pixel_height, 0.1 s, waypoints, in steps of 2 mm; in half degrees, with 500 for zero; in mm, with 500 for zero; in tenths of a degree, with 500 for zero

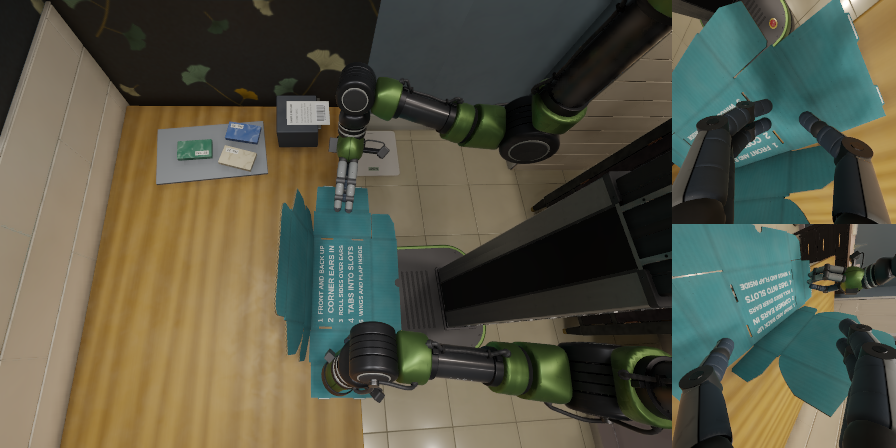R 66 681 301, -7 54 -84, -10 -84 -54, 117, tips 0 -67 148, 12 68 148, -12 68 148. L 73 767 -26, 11 97 19, -65 22 -73, 30, tips 0 26 146, 12 -21 147, -12 -21 147. Base. Camera 1675, 6 94 33, 100 -7 0

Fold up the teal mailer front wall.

R359214489512514503493t500506501i500495501m500495501 L346333454501478506498t500498500i500500500m500500500 B500499500
